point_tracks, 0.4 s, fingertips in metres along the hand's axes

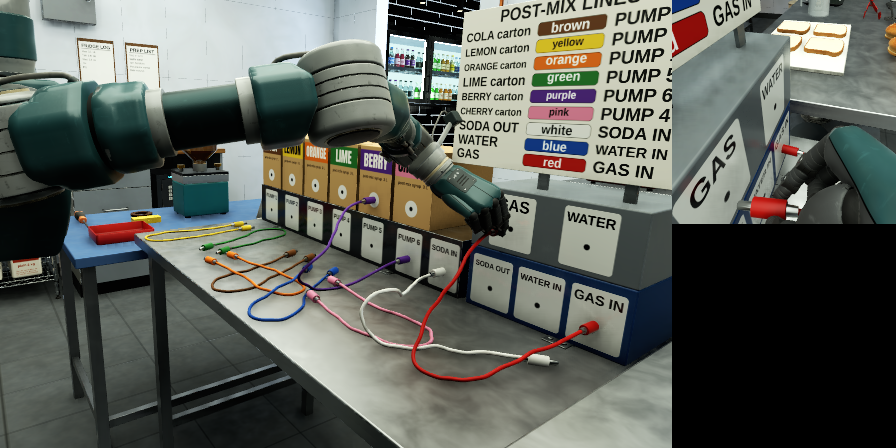R 279 8 854, 46 72 53, 59 20 -78, 3, tips 13 34 124, 15 61 126, 7 45 63, -10 43 56, -22 41 51. Base. Camera 1195, 3 -97 -23
0: (471.6, 175.1, 0.791)
1: (487.1, 225.9, 0.863)
2: (498.3, 228.7, 0.845)
3 thumb: (0.013, 0.034, 0.124)
4 index: (0.015, 0.061, 0.126)
5 middle: (0.007, 0.045, 0.063)
6 ring: (-0.010, 0.043, 0.056)
7 little: (-0.022, 0.041, 0.051)
base: (0.000, 0.000, 0.000)

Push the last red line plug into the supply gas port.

0: (469.6, 175.9, 0.797)
1: (489.6, 226.3, 0.864)
2: (498.6, 228.7, 0.848)
3 thumb: (0.014, 0.047, 0.120)
4 index: (0.017, 0.047, 0.122)
5 middle: (0.006, 0.045, 0.063)
6 ring: (-0.011, 0.043, 0.056)
7 little: (-0.021, 0.041, 0.052)
